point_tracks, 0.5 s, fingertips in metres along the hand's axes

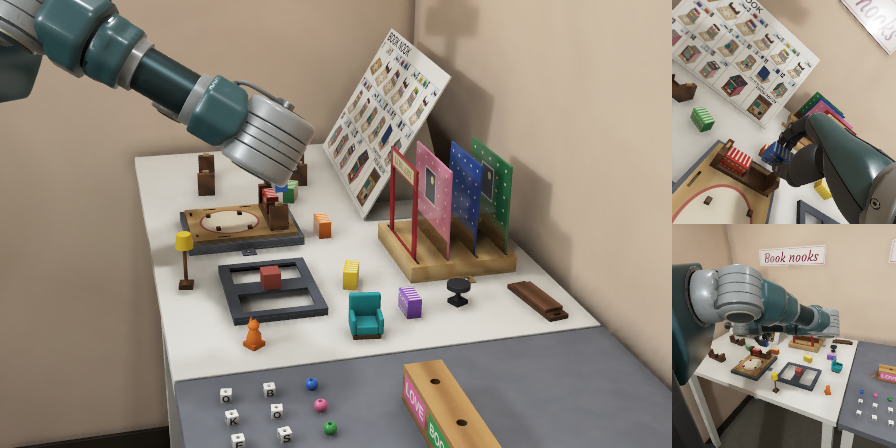R -102 -86 1567, 28 83 48, 92 -38 13, 18, tips 15 31 124, 24 64 125, 7 64 125, -10 42 56, -22 42 51. Base. Camera 1462, 1 -92 -40
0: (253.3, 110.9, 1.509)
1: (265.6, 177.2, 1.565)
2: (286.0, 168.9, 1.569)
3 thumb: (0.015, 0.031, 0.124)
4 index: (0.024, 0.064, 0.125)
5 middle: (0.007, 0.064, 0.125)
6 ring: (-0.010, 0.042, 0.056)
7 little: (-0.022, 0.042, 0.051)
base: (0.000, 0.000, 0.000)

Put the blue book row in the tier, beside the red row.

0: (249.5, 115.5, 1.514)
1: (265.8, 179.9, 1.570)
2: (278.1, 175.0, 1.573)
3 thumb: (0.017, 0.049, 0.118)
4 index: (0.023, 0.056, 0.123)
5 middle: (0.006, 0.056, 0.122)
6 ring: (-0.011, 0.041, 0.057)
7 little: (-0.021, 0.041, 0.051)
